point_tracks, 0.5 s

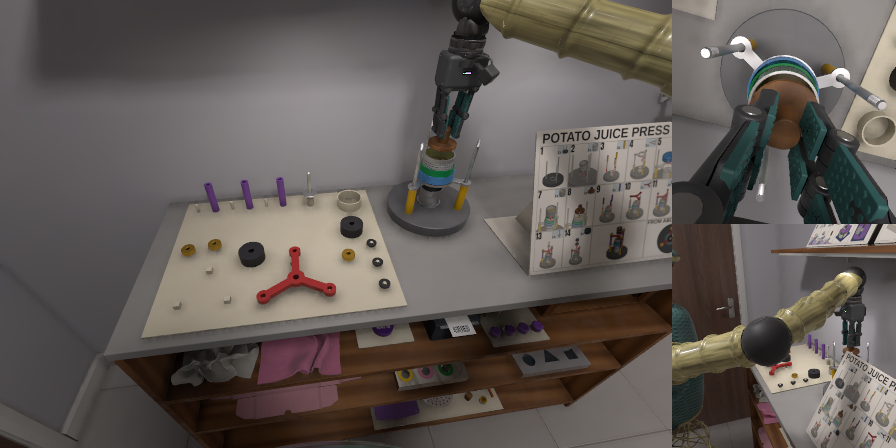R 245 -216 681, 0 76 65, -99 8 -9, 21. Base. Head -3 41. Camera 525, 0 -75 -66
0: (460.2, 66.7, 0.602)
1: (454.2, 125.2, 0.683)
2: (436.7, 126.1, 0.679)
base: (0.000, 0.000, 0.000)
head: (-0.049, 0.719)

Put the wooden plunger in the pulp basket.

0: (457.6, 77.8, 0.615)
1: (449.7, 134.0, 0.695)
2: (437.2, 134.6, 0.693)
